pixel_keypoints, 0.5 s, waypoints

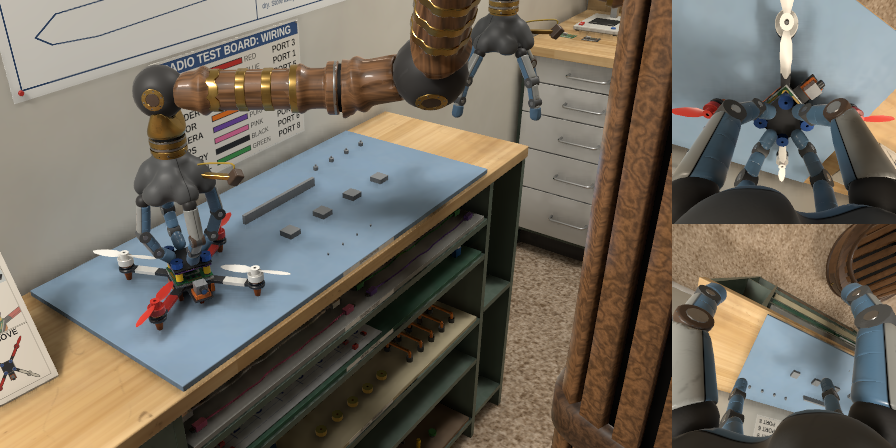R 343 -269 1546, 3 87 49, -83 30 -47, 195, tips 0 -110 179, 109 0 179, 0 109 179, -109 0 179. L -261 41 1256, 4 87 49, 53 40 -75, 40, tips 0 30 179, 29 0 179, 0 -30 179, -29 0 179. Base. Camera 1598, -3 -87 -49

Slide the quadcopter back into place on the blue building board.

R663228500 L339442499359542504340526495t500500500i500500500m500501500r500500501 B500500500
